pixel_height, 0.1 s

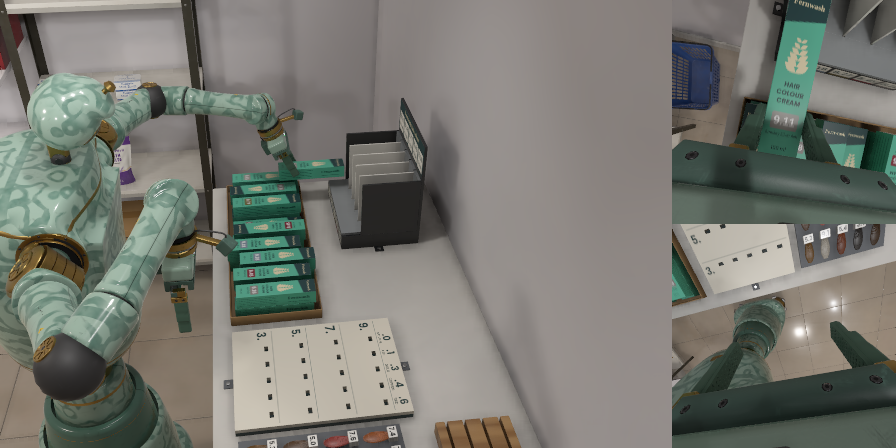R -253 834 894, 0 100 0, 13 0 -99, 110. L -110 1042 1673, 42 90 5, 14 -1 -99, 44. Base. Camera 1140, 1 60 80, 100 -1 0

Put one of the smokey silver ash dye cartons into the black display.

R185300306 L294166097500500500490 B500500500
